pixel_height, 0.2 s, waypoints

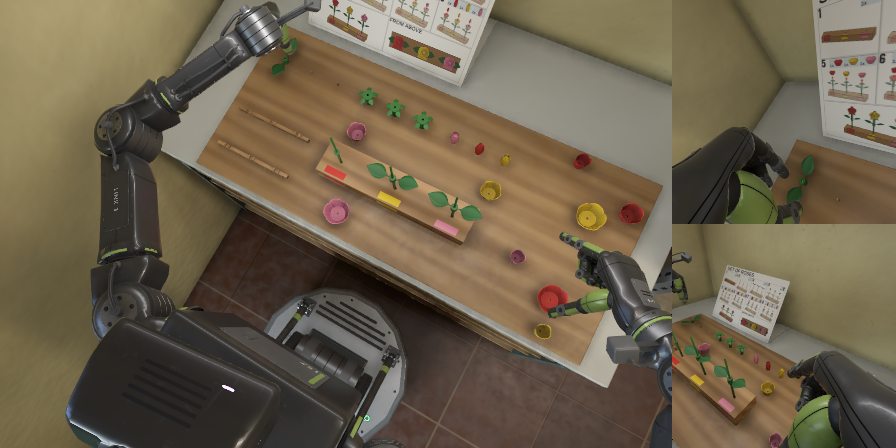R 246 740 76, -50 85 18, 21 -8 97, 72, tips 15 -12 123, 16 105 124, 6 44 74, -10 40 66, -22 39 60. L -225 851 592, 11 99 4, 38 0 -92, 15, tips 15 -26 124, 15 -68 125, 7 -44 74, -10 -41 66, -21 -40 59. Base. Camera 1017, -13 97 22, 99 14 0

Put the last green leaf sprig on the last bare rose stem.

R561273277500500500499t500500500i500500500m500500500r500499500l501500500 L278037134501484501500t500500500i500501500m500500500r500499499l500500500 B500500500
